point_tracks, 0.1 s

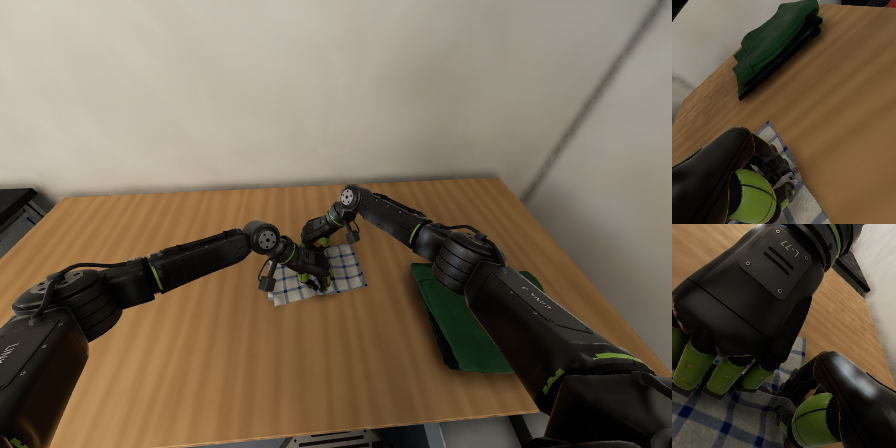R -57 89 751, -2 69 72, -100 4 -7, 0, tips 16 47 121, 20 60 126, 4 58 124, -12 54 122, -27 55 110. L -52 167 675, 1 70 72, -100 6 -4, 0, tips 16 -46 121, 20 -60 125, 4 -58 124, -13 -55 122, -28 -56 109. Base. Head -6 46. Camera 1418, 0 -69 -72
0: (314.1, 225.2, 0.665)
1: (319.0, 253.0, 0.752)
2: (312.2, 253.3, 0.750)
3: (0.016, 0.047, 0.121)
4: (0.020, 0.060, 0.126)
5: (0.004, 0.058, 0.124)
6: (-0.012, 0.054, 0.122)
7: (-0.027, 0.055, 0.110)
10: (311.8, 259.1, 0.589)
11: (311.5, 286.3, 0.675)
12: (319.1, 285.7, 0.676)
13: (0.016, -0.046, 0.121)
14: (0.020, -0.060, 0.125)
15: (0.004, -0.058, 0.124)
16: (-0.013, -0.055, 0.122)
17: (-0.028, -0.056, 0.109)
base: (0.000, 0.000, 0.000)
head: (-0.099, 0.800)

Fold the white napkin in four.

0: (313.6, 221.7, 0.656)
1: (319.0, 250.0, 0.743)
2: (312.1, 250.3, 0.742)
3: (0.018, 0.066, 0.111)
4: (0.020, 0.043, 0.119)
5: (0.005, 0.050, 0.121)
6: (-0.012, 0.053, 0.122)
10: (311.6, 256.4, 0.582)
11: (311.1, 284.2, 0.668)
12: (318.8, 283.6, 0.669)
13: (0.018, -0.065, 0.112)
14: (0.020, -0.043, 0.119)
15: (0.004, -0.052, 0.121)
16: (-0.013, -0.054, 0.121)
head: (-0.097, 0.800)
